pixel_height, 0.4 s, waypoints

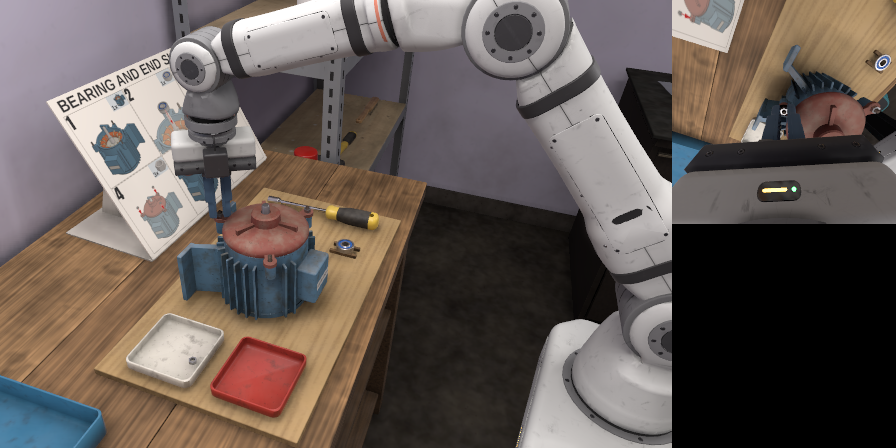R -152 449 668, 1 100 0, 97 0 25, 9. Camera 602, 3 57 82, 100 -5 0

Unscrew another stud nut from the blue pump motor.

R219208152499389500491
